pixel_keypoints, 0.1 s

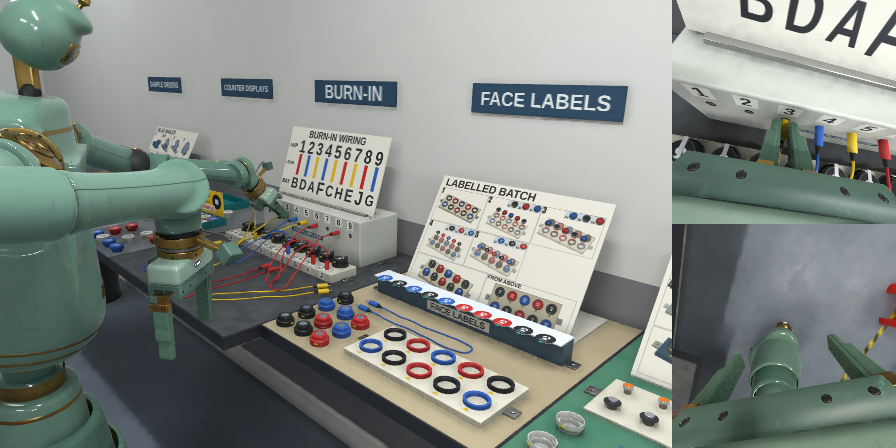R -219 157 805, 0 96 28, -20 27 -94, 110. L -166 -31 1687, 53 56 64, 66 20 -72, 11. Base. Camera 528, -1 -96 -28

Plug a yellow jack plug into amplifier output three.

R346542501371629501331689501 L425449504451483506447481501 B500500500
